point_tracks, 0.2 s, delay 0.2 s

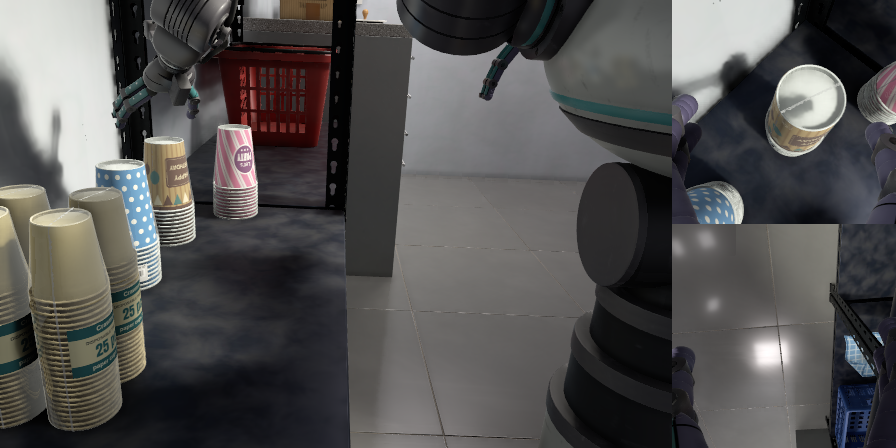R 223 -152 632, -4 94 34, -100 -4 -1, 83, tips 0 -50 96, 8 49 97, -8 49 97. L -223 -136 679, -46 45 76, 80 -17 58, 80, tips 0 46 96, 8 -45 97, -8 -45 97. Camera 290, 4 -94 -34
0: (546.0, -21.6, 0.592)
1: (572.4, 93.8, 0.633)
2: (483.5, 89.8, 0.632)
3: (0.000, -0.050, 0.096)
4: (0.008, 0.049, 0.097)
5: (-0.008, 0.049, 0.097)
10: (178.8, 46.1, 0.588)
11: (193.6, 111.6, 0.708)
12: (114.1, 116.2, 0.650)
13: (0.000, 0.046, 0.096)
14: (0.008, -0.045, 0.097)
15: (-0.008, -0.045, 0.097)

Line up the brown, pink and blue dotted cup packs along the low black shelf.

0: (545.9, -21.4, 0.592)
1: (572.3, 93.9, 0.633)
2: (483.4, 89.9, 0.632)
10: (183.6, 96.8, 0.635)
11: (198.9, 150.3, 0.756)
12: (124.6, 157.2, 0.700)
